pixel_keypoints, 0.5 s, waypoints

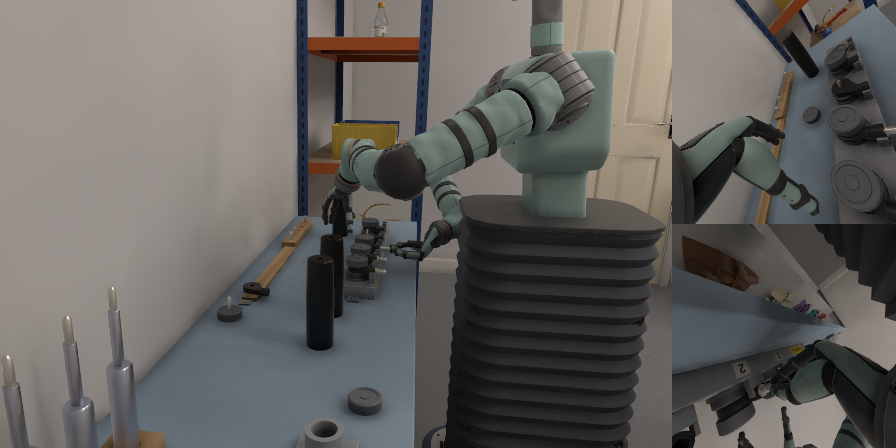R 148 62 1340, -100 -4 3, -4 64 -77, 0, tips 13 34 104, 18 43 106, 4 42 105. L 8 0 1284, -1 97 25, 52 22 -82, 81, tips 13 8 104, 18 -87 105, 4 -87 106. Base. Camera 451, 1 -97 -25

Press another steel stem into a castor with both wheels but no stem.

R598538502t501509497i498492498m499495499 L503426500t500500501i500500500m500500500 B500500500
